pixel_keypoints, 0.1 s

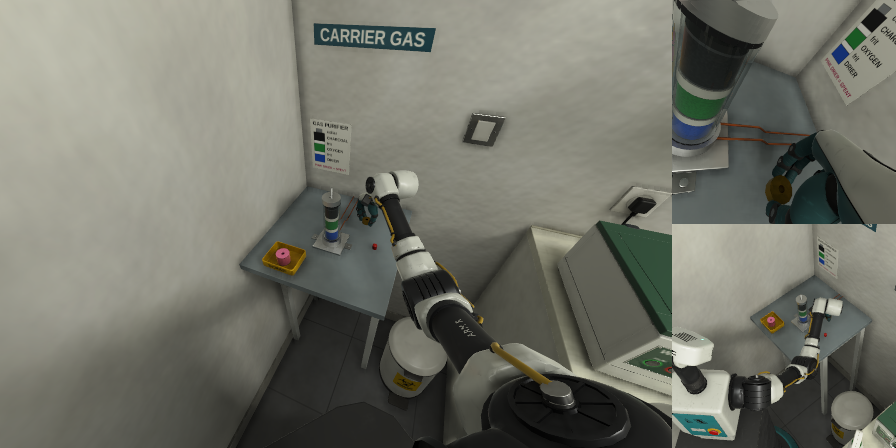R 106 -16 857, -1 74 67, -53 -57 63, 25, tips 15 26 124, 24 65 126, 6 66 125, -10 40 60, -21 40 54. Base. Head -25 40. Camera 618, 1 -74 -67

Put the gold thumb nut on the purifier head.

R530428445530478456524471445t502520495i498489496m500490496r500501499l500500499 E501500
